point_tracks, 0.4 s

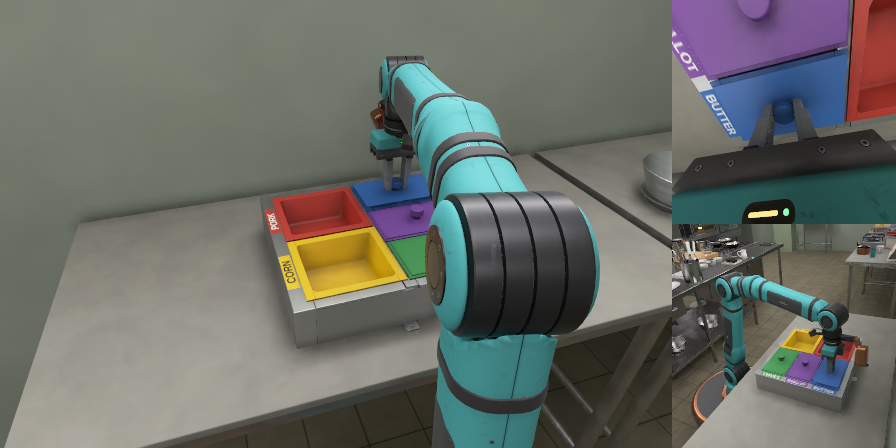R 131 -90 957, 1 82 57, -96 17 -23, 26. Camera 585, -1 -82 -57
0: (398.9, 130.0, 0.889)
1: (404.7, 180.4, 0.963)
2: (385.0, 183.5, 0.952)

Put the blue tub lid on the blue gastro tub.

0: (398.6, 132.5, 0.892)
1: (398.9, 183.4, 0.963)
2: (390.4, 184.8, 0.958)
